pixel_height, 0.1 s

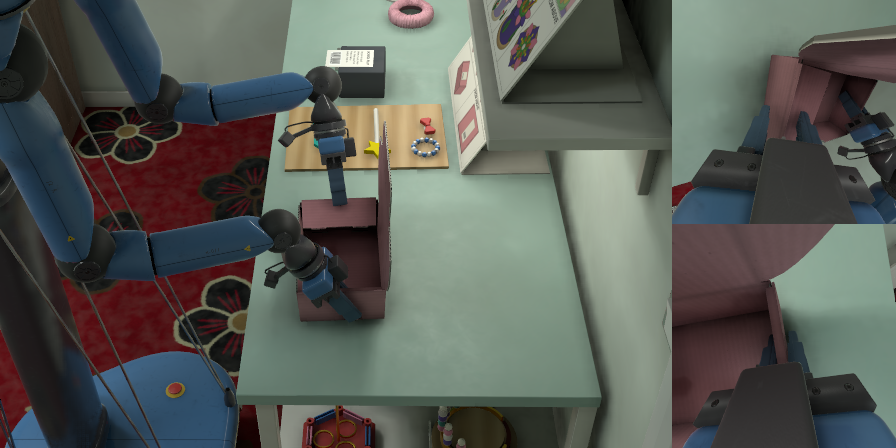R -13 1253 1174, 54 84 -5, 0 -6 -100, 15. L -33 1198 1428, 12 84 -53, 3 -53 -85, 40. Base. Camera 1279, -2 66 75, 100 3 0

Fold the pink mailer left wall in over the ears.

R351310024496500497493 L344202081518491484499 B500500500
